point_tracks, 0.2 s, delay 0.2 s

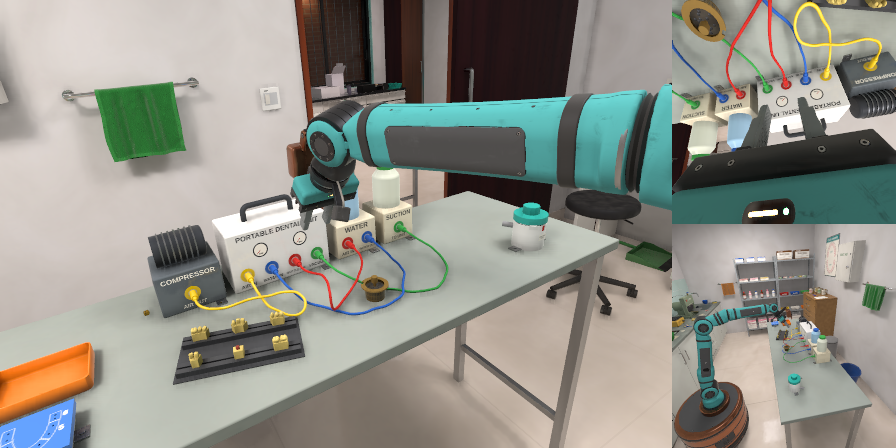R -40 -8 777, -21 57 79, -87 26 -42, 38. Camera 496, -8 -92 -39
0: (326.7, 178.5, 0.682)
1: (327.8, 215.1, 0.789)
2: (301.5, 222.7, 0.764)

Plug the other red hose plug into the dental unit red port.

done
